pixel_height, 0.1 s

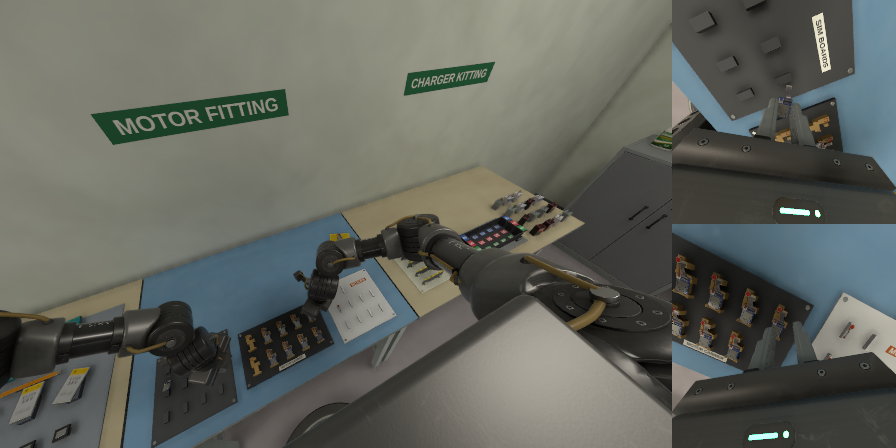R -80 747 334, -22 97 11, 43 0 90, 26. L -327 748 171, -6 99 10, 13 -9 99, 18. Base. Camera 796, 0 71 70, 100 0 0

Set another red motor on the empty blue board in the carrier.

R322304049500499500500 L235364047505546510498
